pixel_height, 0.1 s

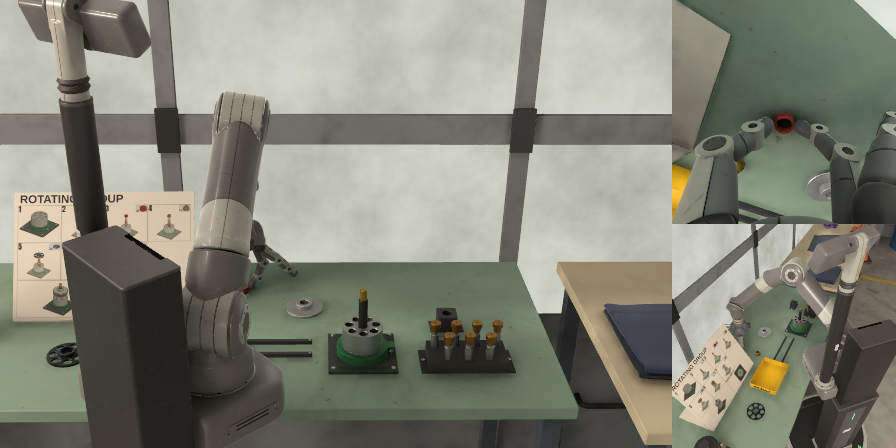R -223 1061 1848, 0 100 0, 87 0 49, 26, tips 0 -26 176, 30 125 157, 0 24 178, -30 124 157. Camera 1088, 0 44 90, 100 -1 0

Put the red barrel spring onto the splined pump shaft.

R242283025500500500484t500504500i500500500m500496500r500499500
